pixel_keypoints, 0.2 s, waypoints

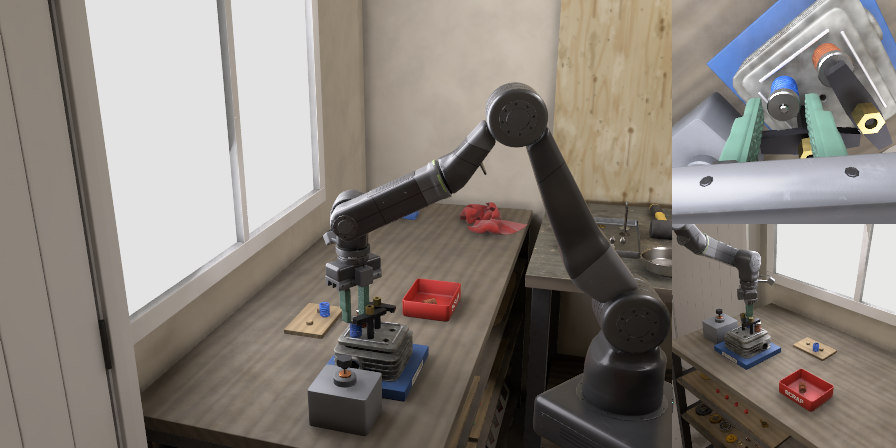R 40 186 1471, 4 95 32, 80 -22 56, 33. Base. Camera 785, -4 -95 -31

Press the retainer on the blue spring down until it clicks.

R516549499 B500500500
